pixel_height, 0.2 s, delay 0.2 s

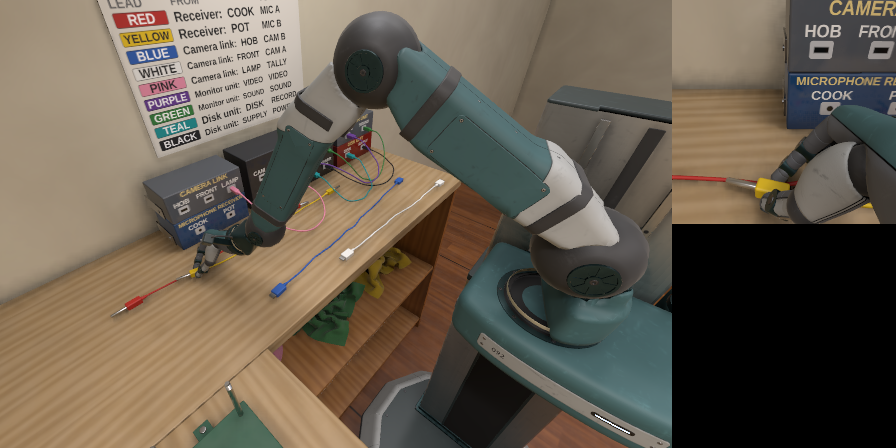R -315 523 503, -57 77 -29, -46 0 89, 1, tips 14 36 125, 16 61 126, 6 43 71. Base. Camera 540, 0 62 79, 100 0 0

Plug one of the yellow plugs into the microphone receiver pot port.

R199268014488513525499t501505499i500495498m500500500 B500500500
